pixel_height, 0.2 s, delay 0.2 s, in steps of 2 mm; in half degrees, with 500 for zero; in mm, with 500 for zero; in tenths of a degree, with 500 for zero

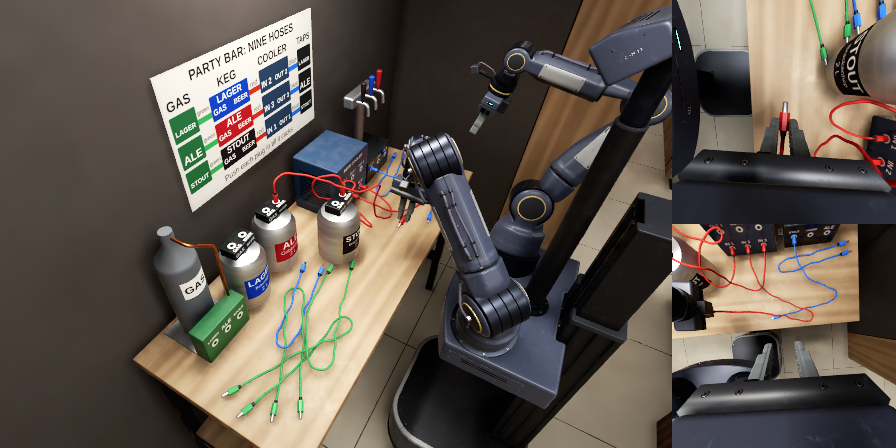R 427 598 1076, -23 97 13, 51 0 86, 31. L 217 819 916, -11 98 -15, -82 -1 58, 14. Base. Camera 1759, 0 68 73, 100 -1 0

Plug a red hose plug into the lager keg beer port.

R476125581500500500500 L394219496514484491486 B500500500
